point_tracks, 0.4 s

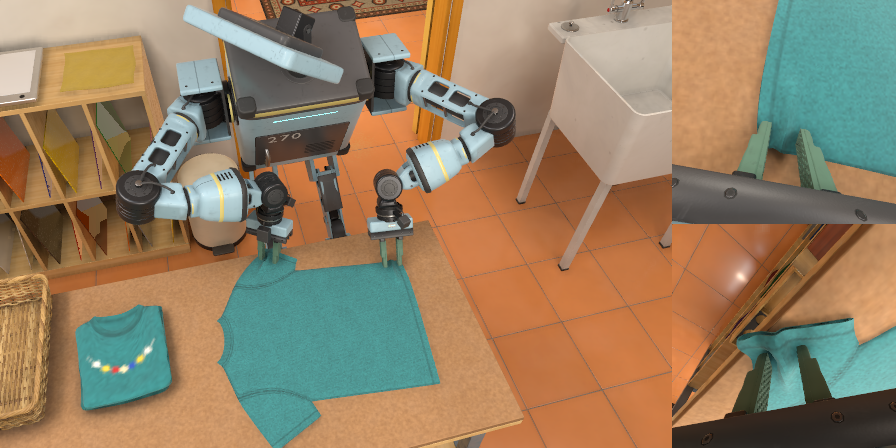R -178 86 1575, -8 82 57, 94 25 -23, 28. L 147 98 1562, 8 95 31, -99 12 -10, 28. Base. Camera 2048, 0 -67 -75
0: (268.7, 218.2, 1.506)
1: (259.6, 253.0, 1.580)
2: (276.3, 257.8, 1.569)
10: (388.6, 216.9, 1.525)
11: (382.1, 261.4, 1.559)
12: (399.9, 259.2, 1.564)
base: (0.000, 0.000, 0.000)

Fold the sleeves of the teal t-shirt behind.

0: (271.6, 221.2, 1.510)
1: (264.3, 256.4, 1.583)
2: (277.7, 260.2, 1.574)
10: (386.1, 219.0, 1.527)
11: (381.2, 263.1, 1.563)
12: (395.9, 261.2, 1.567)
